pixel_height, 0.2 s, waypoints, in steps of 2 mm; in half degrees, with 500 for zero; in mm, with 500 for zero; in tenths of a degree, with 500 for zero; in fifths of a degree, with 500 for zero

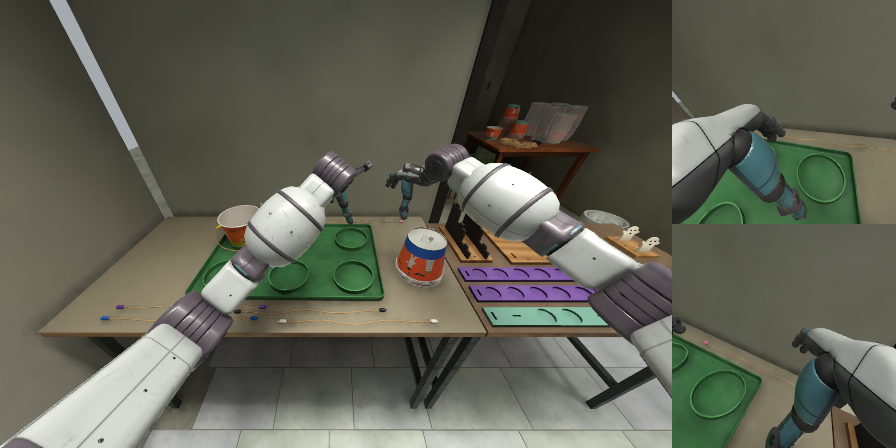R 216 408 721, -25 97 9, -5 -11 99, 119, tips 21 -41 132, 30 157 133, 6 157 135. L 7 406 668, 27 94 23, 55 5 -84, 113, tips 22 7 154, 33 -126 155, 9 -127 155. Base. Head 0 35. Camera 1413, 0 57 82, 100 0 0

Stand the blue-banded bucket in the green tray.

R401202509498478492500t500512510i500489510m500489510 L333205518501503480482t500489500i500510500m500511500 B500500500
